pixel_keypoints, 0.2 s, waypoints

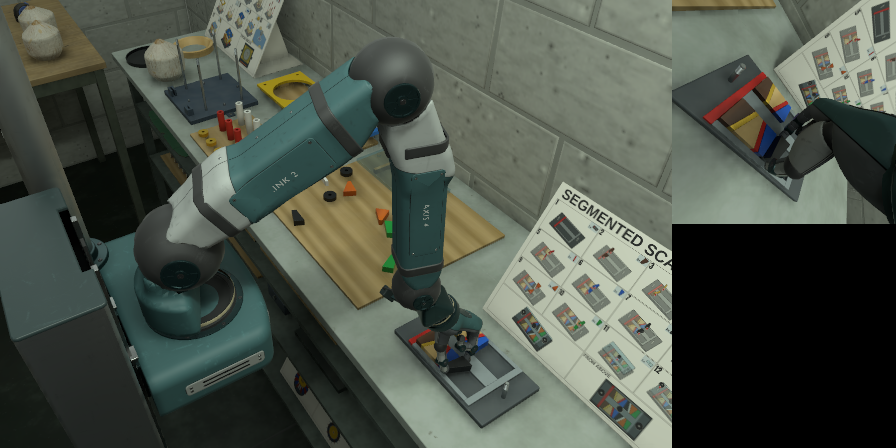R 218 247 1082, 2 89 45, 86 -25 45, 24, tips 15 20 124, 16 72 126, 6 45 62. Base. Camera 939, -2 -76 -65

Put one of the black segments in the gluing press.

R623620504613707507624699501t501509498i501491498m500500500 B500500500
